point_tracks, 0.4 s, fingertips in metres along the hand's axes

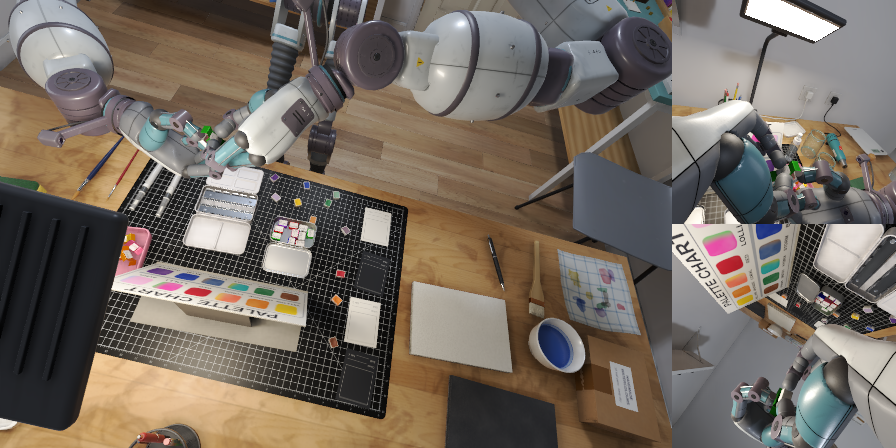R -189 -126 493, 83 -4 -56, 47 59 66, 3, tips 24 41 133, 27 74 135, 9 56 78. L -180 -120 489, -85 9 52, 21 -85 49, 2, tips 27 -42 134, 27 -71 135, 9 -56 79. Base. Camera 654, 17 -46 -87
0: (166.1, 151.9, 0.560)
1: (203.8, 133.4, 0.485)
2: (215.0, 145.2, 0.501)
3 thumb: (0.024, 0.041, 0.133)
4 index: (0.027, 0.074, 0.135)
5 middle: (0.009, 0.056, 0.078)
10: (274.9, 122.0, 0.427)
11: (217.1, 137.2, 0.495)
12: (211.4, 147.7, 0.484)
13 thumb: (0.027, -0.042, 0.134)
14 index: (0.027, -0.071, 0.135)
15 middle: (0.009, -0.056, 0.079)
base: (0.000, 0.000, 0.000)

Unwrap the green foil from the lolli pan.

0: (167.0, 136.5, 0.590)
1: (203.4, 117.7, 0.517)
2: (212.4, 127.6, 0.530)
3 thumb: (0.025, 0.048, 0.131)
4 index: (0.028, 0.068, 0.132)
10: (253.1, 129.7, 0.417)
11: (207.7, 151.4, 0.498)
12: (200.9, 160.4, 0.487)
13 thumb: (0.027, -0.051, 0.130)
14 index: (0.029, -0.062, 0.130)
